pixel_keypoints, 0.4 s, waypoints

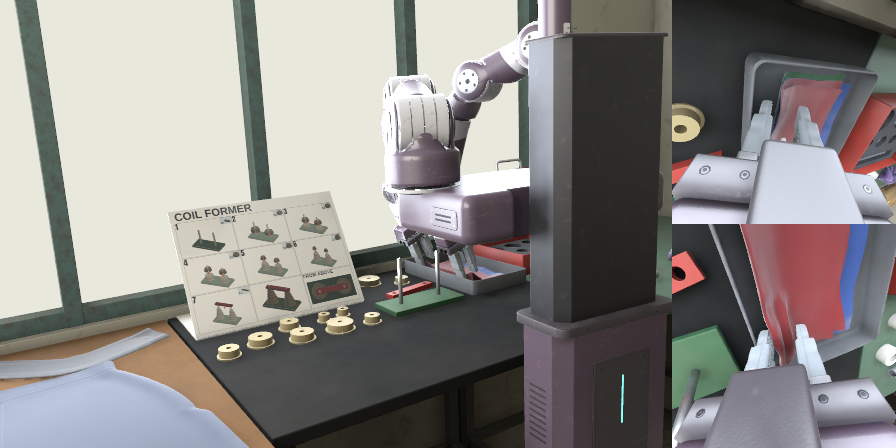R 332 118 1505, 35 88 31, 81 -45 38, 28. L 249 94 1662, 39 83 40, 77 -53 35, 28. Base. Camera 460, -7 -98 -18

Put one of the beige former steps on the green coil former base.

R614505499621574499634560499 L572494499592540499580554499
